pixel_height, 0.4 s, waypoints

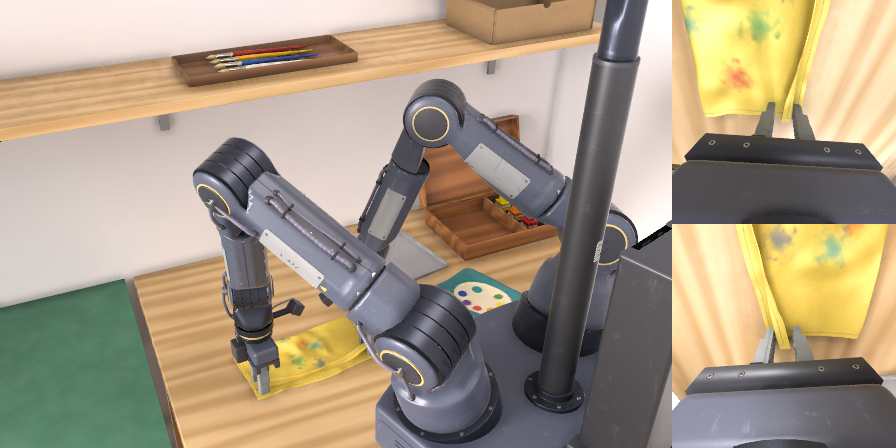R 47 945 1098, 0 100 0, -46 0 89, 24. L -164 944 990, 1 100 0, 45 0 -89, 25. Base. Camera 962, -1 51 86, 100 2 0

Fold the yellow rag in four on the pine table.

R371346018500500500500 L263386019500500500499 B500500500
